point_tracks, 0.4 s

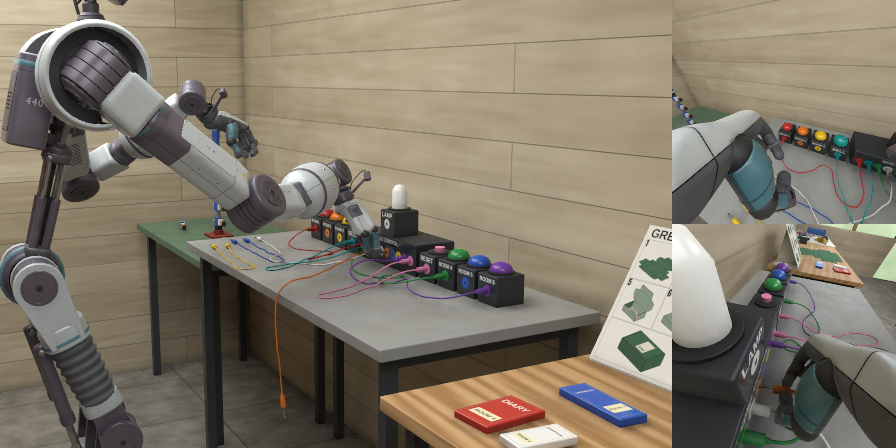R 105 88 2442, 26 85 45, 31 37 -87, 0, tips 24 43 133, 27 71 136, 8 55 79. L -262 -200 2578, 44 90 -2, -39 17 -91, 10, tips 25 -37 133, 26 -80 135, 9 -55 93. Base. Camera 553, -1 -98 -17
0: (361.4, 217.7, 2.388)
1: (370.3, 252.0, 2.451)
2: (372.7, 254.8, 2.433)
3: (0.024, 0.043, 0.133)
4: (0.027, 0.071, 0.136)
5: (0.008, 0.055, 0.079)
10: (231.5, 121.7, 2.579)
11: (246.3, 157.6, 2.564)
12: (251.0, 156.6, 2.591)
13: (0.025, -0.037, 0.133)
14: (0.026, -0.080, 0.135)
15: (0.009, -0.055, 0.093)
base: (0.000, 0.000, 0.000)

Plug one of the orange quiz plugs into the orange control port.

0: (361.6, 218.4, 2.389)
1: (371.2, 252.4, 2.453)
2: (373.7, 255.1, 2.435)
3: (0.025, 0.049, 0.131)
4: (0.028, 0.066, 0.134)
13: (0.024, -0.037, 0.134)
15: (0.009, -0.055, 0.092)
